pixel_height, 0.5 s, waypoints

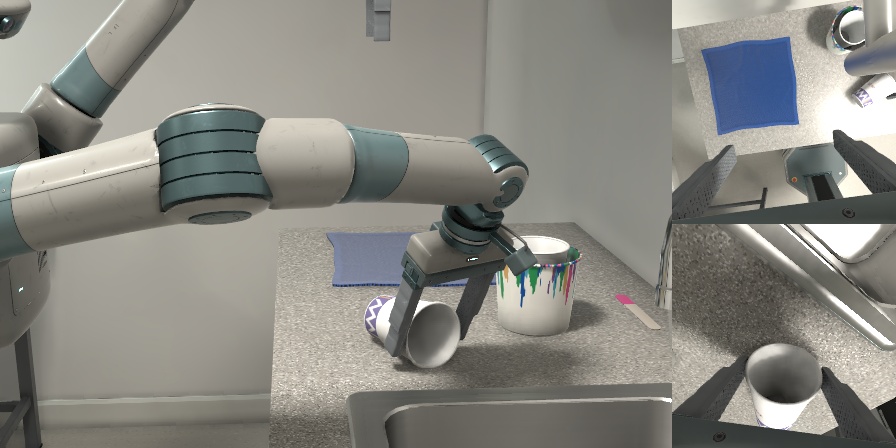R 116 437 1071, -22 91 36, -86 0 -51, 94. L 66 63 1428, 0 100 0, 5 0 -100, 128. Camera 475, 0 26 97, 100 1 0

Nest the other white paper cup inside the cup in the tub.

R426335038500500500494 L376030412500500500500
